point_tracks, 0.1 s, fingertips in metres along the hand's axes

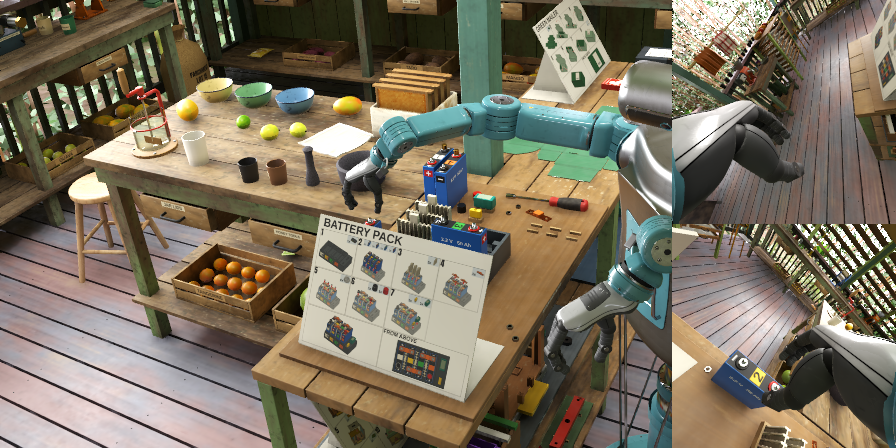R 70 -44 1945, 13 85 51, -84 -18 52, 55, tips 15 11 124, 21 82 126, 4 82 125. L 372 203 1214, 12 85 51, 99 -17 4, 43, tips 15 -18 125, 21 -76 126, 5 -76 126. Base. Camera 2036, -12 -85 -51
0: (357.9, 161.0, 1.884)
1: (377.0, 207.7, 1.926)
2: (350.5, 202.5, 1.965)
3 thumb: (0.015, 0.011, 0.124)
4 index: (0.021, 0.082, 0.126)
5 middle: (0.004, 0.082, 0.125)
10: (583.1, 293.1, 1.153)
11: (600.2, 353.4, 1.215)
12: (560.0, 360.6, 1.212)
13 thumb: (0.015, -0.018, 0.125)
14 index: (0.021, -0.076, 0.126)
15 middle: (0.005, -0.076, 0.126)
base: (0.000, 0.000, 0.000)

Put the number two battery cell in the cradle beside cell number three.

0: (356.0, 168.8, 1.908)
1: (374.2, 215.0, 1.950)
2: (348.2, 209.0, 1.990)
10: (583.1, 293.3, 1.153)
11: (600.3, 353.6, 1.215)
12: (560.0, 360.8, 1.212)
